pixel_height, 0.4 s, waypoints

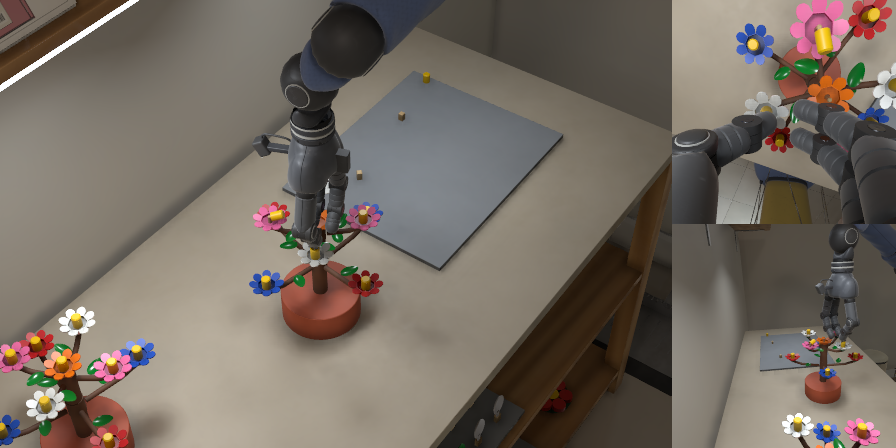R -59 1149 1137, 0 100 -1, 31 1 95, 13, tips 0 -18 176, 15 18 178, -15 17 178. Base. Camera 1390, -2 71 70, 100 3 0

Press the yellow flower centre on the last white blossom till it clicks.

R319232228500500500501t500500501i500500500m500499500 B500500500
